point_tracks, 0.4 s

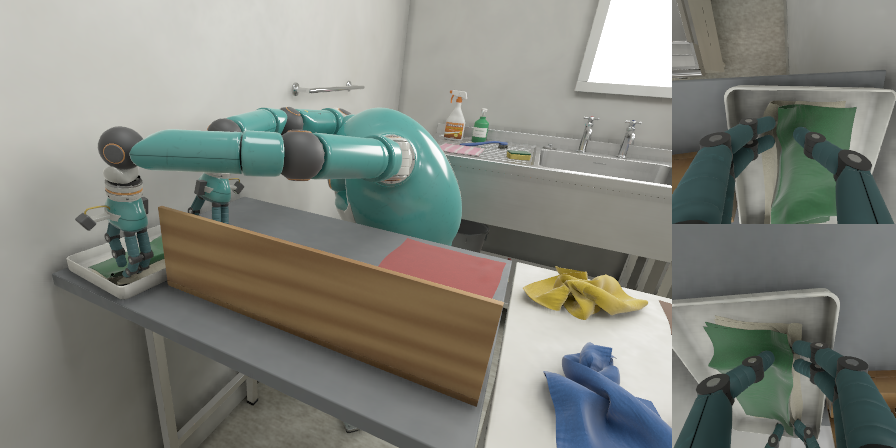R -306 25 902, -28 92 27, 81 38 -45, 20, tips 0 -19 146, 12 17 147, -12 18 147. L -407 78 761, -19 88 43, -82 -38 42, 19, tips 0 19 146, 12 -17 147, -12 -18 147. Base. Camera 425, 5 -92 -38
0: (213.2, 184.8, 0.869)
1: (197.3, 230.6, 0.911)
2: (208.6, 237.3, 0.893)
3: (0.000, -0.019, 0.146)
4: (0.012, 0.017, 0.147)
5: (-0.012, 0.018, 0.147)
10: (124.2, 207.8, 0.710)
11: (120.5, 258.9, 0.769)
12: (132.4, 267.5, 0.753)
13: (0.000, 0.019, 0.146)
14: (0.012, -0.017, 0.147)
15: (-0.012, -0.018, 0.147)
base: (0.000, 0.000, 0.000)

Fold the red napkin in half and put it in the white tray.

0: (214.0, 178.5, 0.865)
1: (197.7, 224.8, 0.907)
2: (211.5, 232.4, 0.885)
3: (0.000, -0.024, 0.145)
4: (0.012, 0.022, 0.146)
5: (-0.012, 0.022, 0.147)
10: (124.3, 200.7, 0.704)
11: (120.1, 252.7, 0.764)
12: (134.6, 262.6, 0.743)
13: (0.000, 0.024, 0.146)
14: (0.012, -0.021, 0.147)
15: (-0.012, -0.022, 0.147)
